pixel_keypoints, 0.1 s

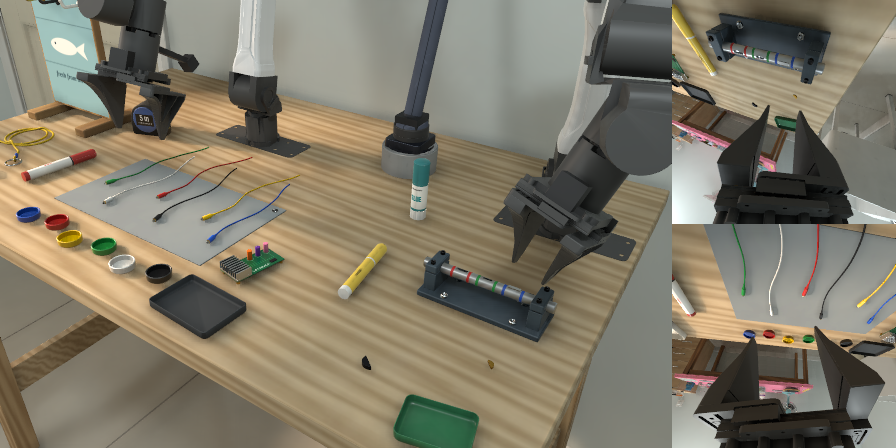R -310 -155 973, -23 95 20, 95 26 -18, 75. L 218 45 669, -46 81 37, 69 58 -43, 36. Camera 1281, 0 -86 -51

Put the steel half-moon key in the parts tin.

L751423505704576516678541519
